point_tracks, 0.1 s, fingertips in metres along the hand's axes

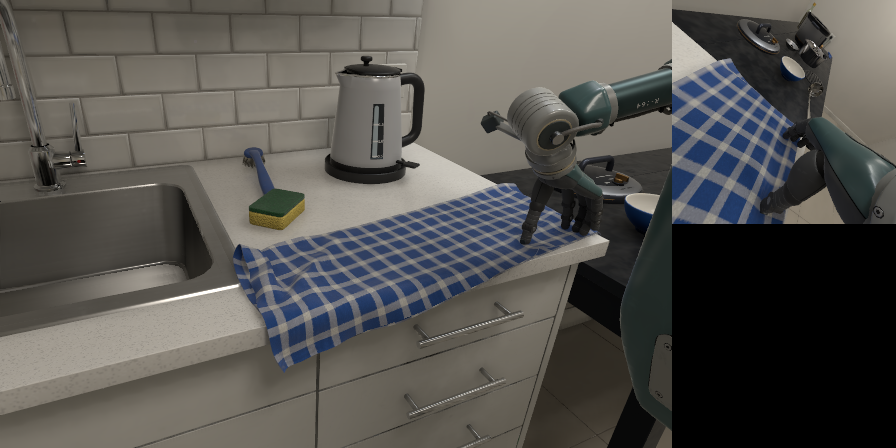R 353 10 773, -3 89 45, 87 -20 45, 95, tips 15 -10 123, 21 98 126, 4 103 125, -13 98 122, -28 98 106. Camera 354, 3 -90 -44
0: (566.9, 159.5, 0.720)
1: (525.0, 236.2, 0.747)
2: (571.0, 221.8, 0.799)
3 thumb: (0.015, -0.010, 0.123)
4 index: (0.021, 0.098, 0.126)
5 middle: (0.004, 0.103, 0.125)
6 ring: (-0.013, 0.098, 0.122)
7 little: (-0.028, 0.098, 0.106)

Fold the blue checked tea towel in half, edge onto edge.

0: (568.3, 159.4, 0.722)
1: (531.2, 234.3, 0.755)
2: (567.8, 222.9, 0.797)
3 thumb: (0.015, 0.012, 0.126)
4 index: (0.021, 0.089, 0.127)
5 middle: (0.004, 0.093, 0.126)
6 ring: (-0.013, 0.093, 0.122)
7 little: (-0.028, 0.094, 0.108)
